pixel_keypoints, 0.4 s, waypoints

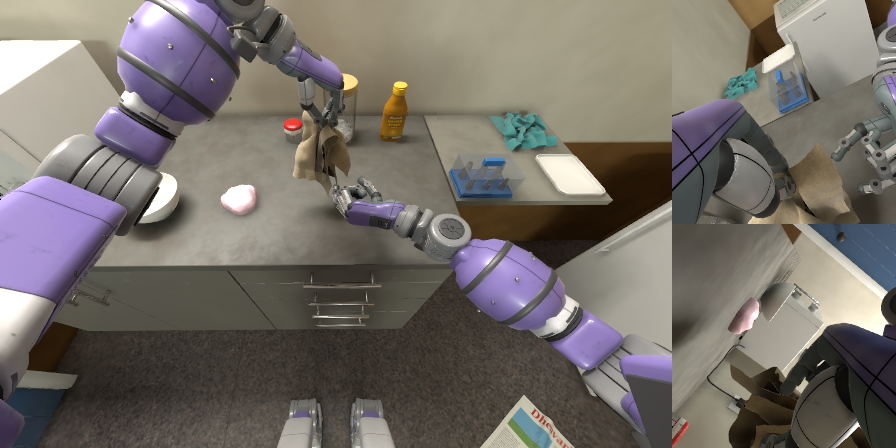R 30 -84 540, -34 -77 54, -94 30 -17, 26, tips 15 18 124, 15 75 125, 6 43 74, -10 40 66. L -25 -188 471, 1 58 81, -97 20 -13, 0, tips 17 -49 120, 17 -60 126, 4 -52 123, -12 -50 121. Base. Head 0 54. Camera 1411, 0 -58 -81

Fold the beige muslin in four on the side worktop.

R533496519520429515499442519t500500500i500499500m500500500r500500500 L482244500t503477487i502523491m501505497r500500500 B500500500 E500500
